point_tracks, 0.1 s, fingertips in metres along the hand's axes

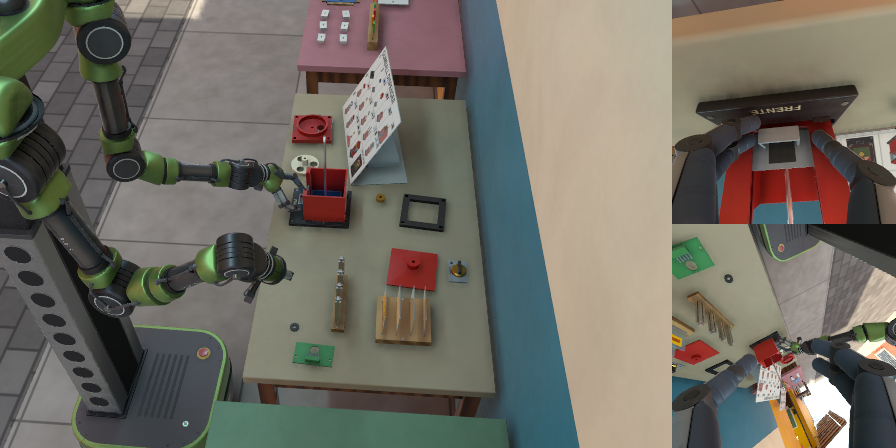R -166 92 1512, -15 1 99, -91 -40 -13, 60, tips 0 -39 145, 12 38 146, -12 38 147. L -119 -82 2107, 69 54 48, 23 -80 56, 58, tips 0 40 146, 12 -33 145, -12 -39 147. Base. Camera 1538, 0 -68 -74
0: (265.5, 266.0, 1.393)
1: (279.0, 269.9, 1.517)
2: (247.2, 256.2, 1.507)
3 thumb: (0.000, -0.039, 0.145)
4 index: (0.012, 0.038, 0.146)
5 middle: (-0.012, 0.038, 0.147)
10: (270.3, 176.0, 2.049)
11: (301.1, 188.0, 2.129)
12: (294.6, 207.0, 2.085)
13 thumb: (0.000, 0.040, 0.146)
14 index: (0.012, -0.033, 0.145)
15 middle: (-0.012, -0.039, 0.147)
base: (0.000, 0.000, 0.000)

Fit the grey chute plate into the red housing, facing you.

0: (266.5, 267.3, 1.386)
1: (283.0, 273.4, 1.508)
2: (251.1, 256.9, 1.502)
3 thumb: (0.000, -0.040, 0.145)
4 index: (0.012, 0.039, 0.146)
5 middle: (-0.012, 0.040, 0.147)
10: (268.6, 174.9, 2.046)
11: (299.8, 186.1, 2.128)
12: (292.6, 207.0, 2.080)
13 thumb: (0.000, 0.041, 0.146)
14 index: (0.012, -0.048, 0.147)
15 middle: (-0.012, -0.038, 0.147)
